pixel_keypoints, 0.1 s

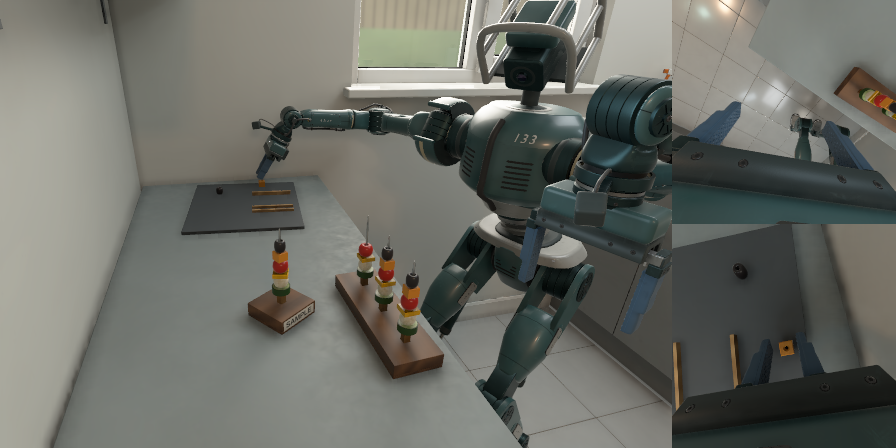R -249 -167 1415, -51 82 25, -25 -42 87, 33. L 277 81 498, -3 91 42, -59 -35 72, 110. Base. Camera 508, 3 -91 -42

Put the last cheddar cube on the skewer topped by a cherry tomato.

R441382505425432507423426501 L767459500 B500500500
